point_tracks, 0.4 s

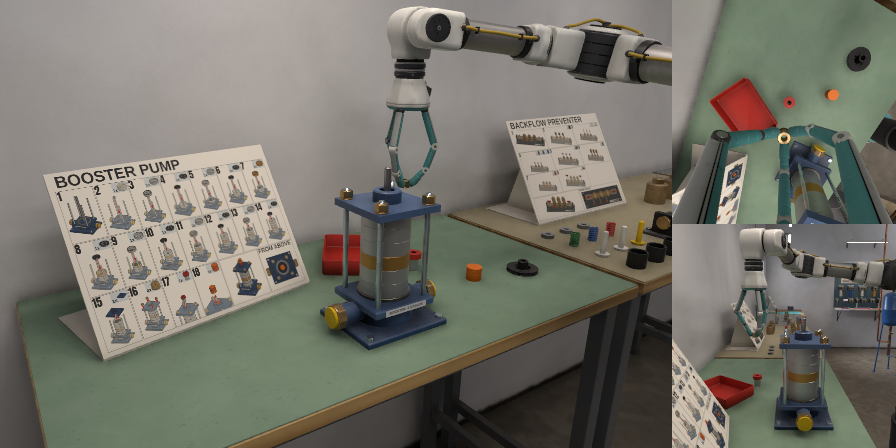R 139 -87 1114, -1 95 30, 46 27 -84, 14, tips 0 -13 198, 12 6 199, -11 7 198. Camera 458, 1 -95 -31
0: (406.3, 120.4, 1.077)
1: (398.7, 178.3, 1.128)
2: (408.2, 181.8, 1.099)
3: (0.000, -0.013, 0.198)
4: (0.012, 0.006, 0.199)
5: (-0.011, 0.007, 0.198)

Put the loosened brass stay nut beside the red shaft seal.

0: (409.5, 156.9, 1.179)
1: (406.2, 209.1, 1.226)
2: (407.1, 211.7, 1.207)
3: (0.000, -0.004, 0.195)
4: (-0.003, -0.001, 0.193)
5: (0.001, 0.000, 0.193)
